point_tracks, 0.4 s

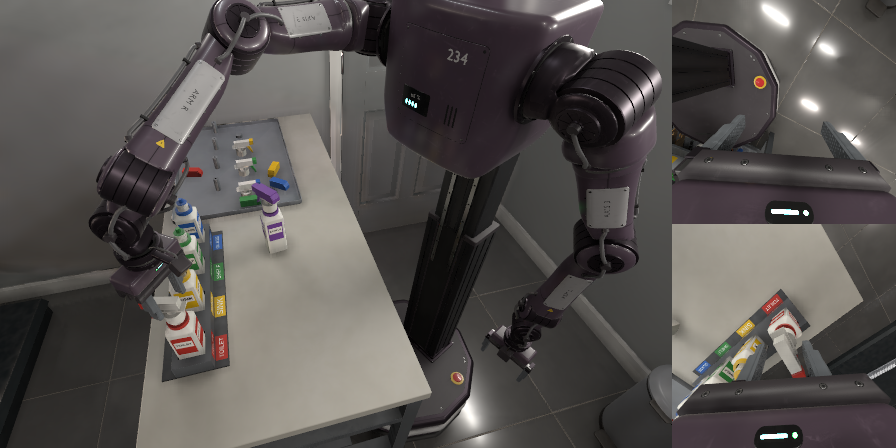R -311 141 682, 1 73 69, -36 64 -68, 52. L 495 411 1099, 1 72 70, 63 54 -56, 110. Base. Camera 1625, 0 -72 -69
0: (143.4, 256.3, 0.599)
1: (179.5, 284.7, 0.706)
2: (153.7, 315.1, 0.658)
10: (514.2, 340.9, 1.015)
11: (520.8, 377.7, 1.063)
12: (482.4, 344.9, 1.136)
base: (0.000, 0.000, 0.000)

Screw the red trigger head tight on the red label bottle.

0: (144.5, 257.5, 0.600)
1: (171.0, 296.0, 0.690)
2: (164.0, 304.7, 0.676)
10: (514.2, 340.9, 1.015)
11: (520.8, 377.6, 1.063)
12: (482.4, 344.9, 1.136)
